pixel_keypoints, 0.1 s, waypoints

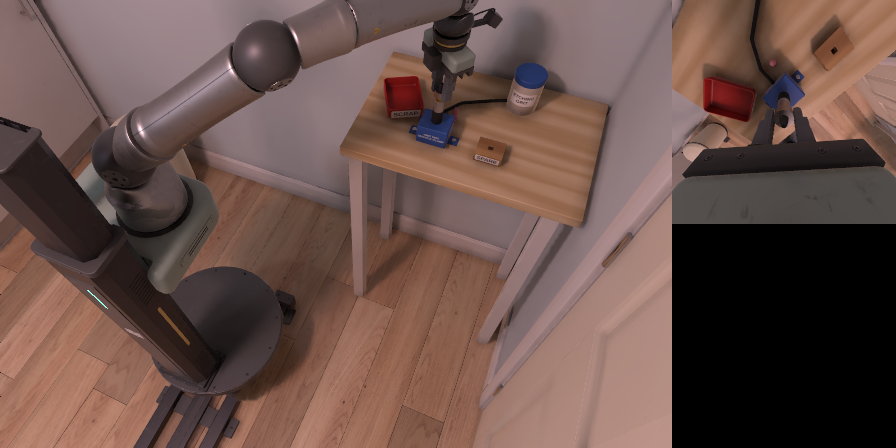R 218 -276 1054, 5 54 84, 44 75 -50, 27. Base. Camera 890, -5 -54 -84

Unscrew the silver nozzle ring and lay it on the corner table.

R613215482603285478608293490 B500500500
